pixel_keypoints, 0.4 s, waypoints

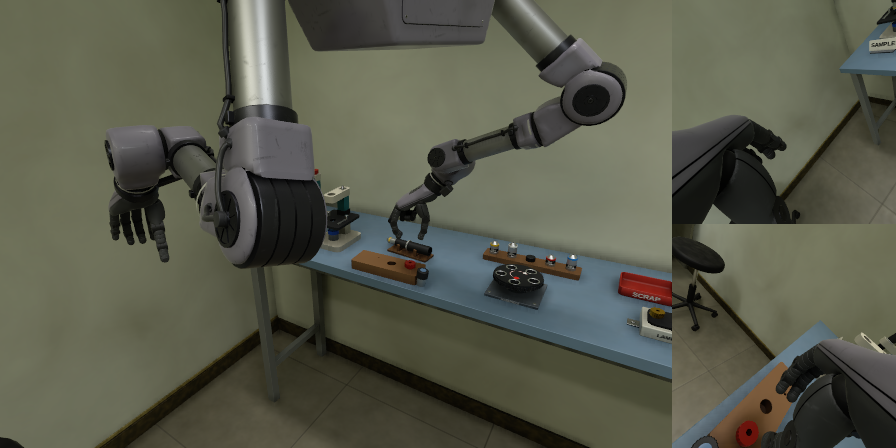R 196 27 1068, 5 93 38, -94 -9 34, 41, tips 15 19 124, 23 75 125, 5 75 125, -11 40 66, -27 38 60. L -340 40 758, 5 92 39, 60 28 -75, 96, tips 15 12 123, 26 -105 124, 5 -106 125, -16 -106 122, -40 -102 103. Base. Camera 561, -4 -93 -37

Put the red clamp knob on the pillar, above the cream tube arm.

R573487523586550521560546523t500500500i500500500m500499500r500500500l500500500 L305439500 B500500500
